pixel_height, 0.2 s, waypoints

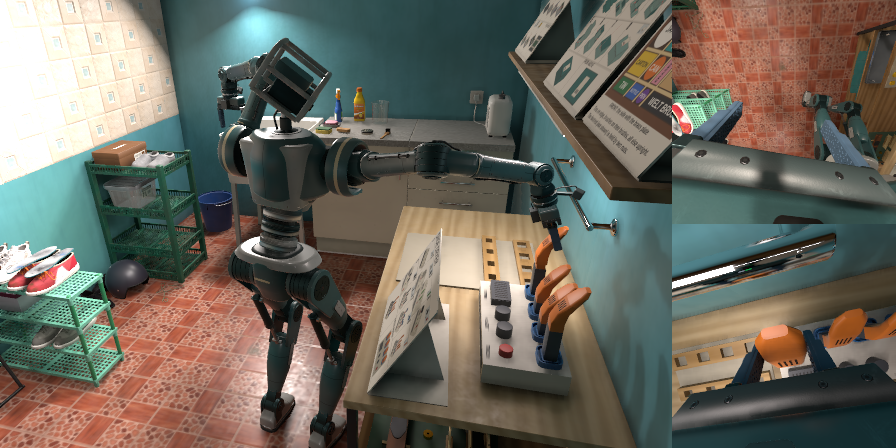R 603 624 1175, 35 93 -9, -25 0 -97, 53. L -439 458 1952, 0 100 0, 87 0 -49, 110. Base. Camera 870, -1 43 90, 100 3 0

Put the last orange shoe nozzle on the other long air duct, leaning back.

R554242241500500500490 L233125412 B500500500
